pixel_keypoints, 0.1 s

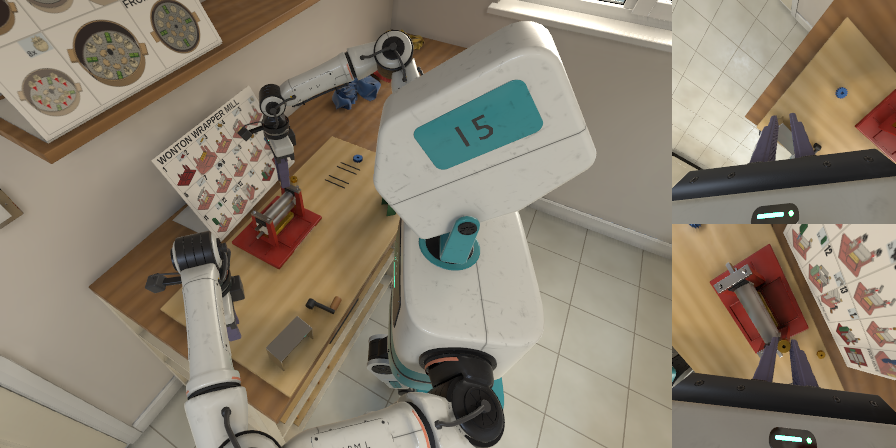R -153 -129 1103, 0 64 76, -39 -70 59, 22. L -209 211 767, 0 64 77, -29 -73 61, 22. Base. Camera 1773, 0 -64 -77

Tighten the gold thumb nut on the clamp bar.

R442384500450442496444424504 L383610500 B500500500
